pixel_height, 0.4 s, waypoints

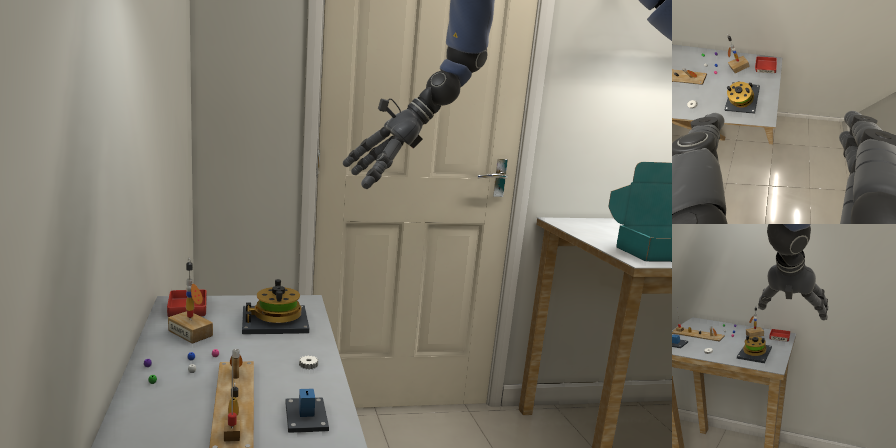R 68 208 1303, -66 75 -7, -16 -4 99, 152, tips 0 -92 177, 15 90 178, -15 90 178. Base. Camera 505, 1 25 97, 100 -5 0

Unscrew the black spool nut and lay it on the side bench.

R353176289491515488479t500515499i500484499m500484499 B500500500
